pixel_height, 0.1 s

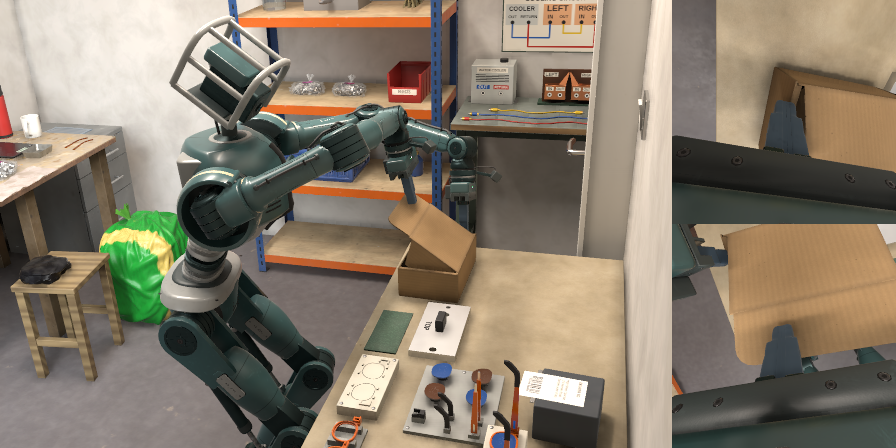R 145 745 1754, 20 98 -6, -33 1 -94, 0. L 283 854 1795, -2 94 -34, -32 -33 -89, 0. Base. Camera 940, -2 42 91, 100 6 0

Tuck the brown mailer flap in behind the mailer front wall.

R404208165500500501503 L463231076501500501504 B500500500
